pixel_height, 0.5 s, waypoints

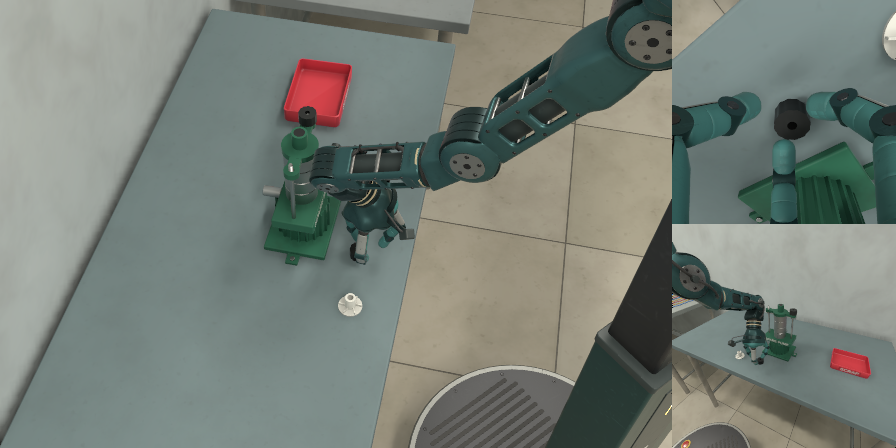R 60 1316 962, 0 100 0, -98 0 -22, 37, tips 0 -28 152, 24 14 152, -23 13 152. Base. Camera 1363, 0 79 61, 100 0 0

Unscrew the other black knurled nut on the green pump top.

R367243048499618500502t500499501i500501501m499501501 B500500500
